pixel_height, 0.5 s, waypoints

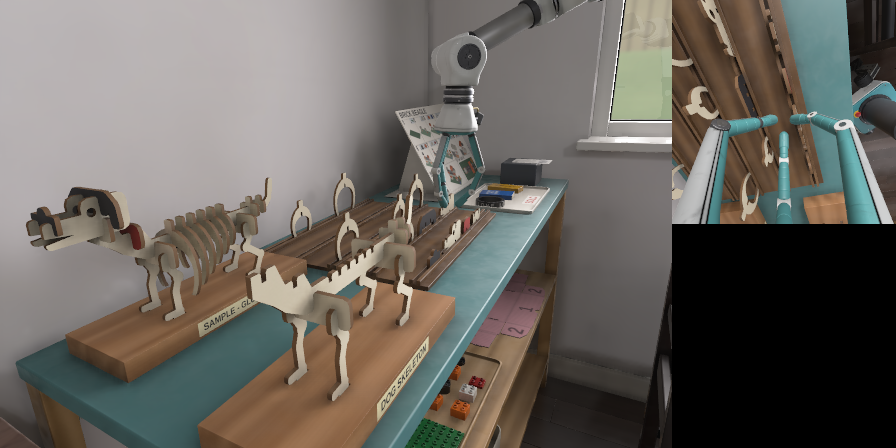R 233 247 939, -6 100 -1, 21 1 -98, 22, tips 0 -18 200, 15 8 199, -15 8 199. Base. Camera 342, -1 29 96, 100 5 0

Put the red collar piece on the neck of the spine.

R464209065499527494501t500500500i500500500m500500500 B500500500
